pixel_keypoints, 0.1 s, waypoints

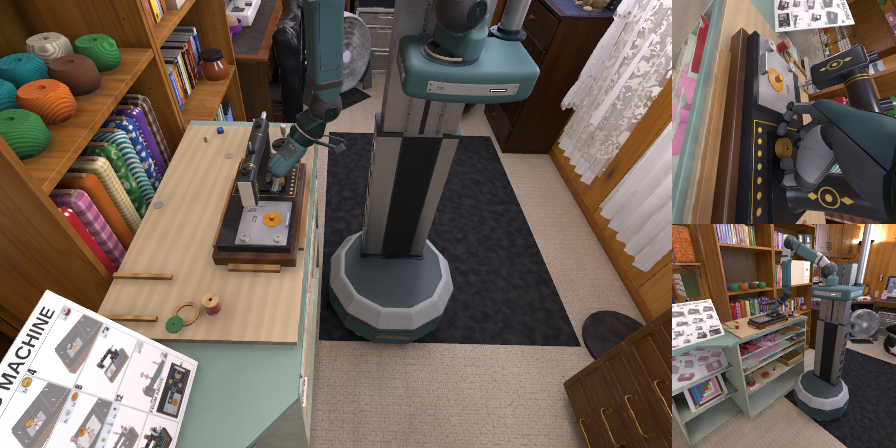R -148 -104 956, -29 45 85, -66 55 -51, 11, tips 5 28 107, 30 63 107, 6 45 69. Base. Camera 1606, 2 -66 -75

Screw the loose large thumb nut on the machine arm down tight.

R450396504444435500438440506t505511498i495492498m500500499 B500500500
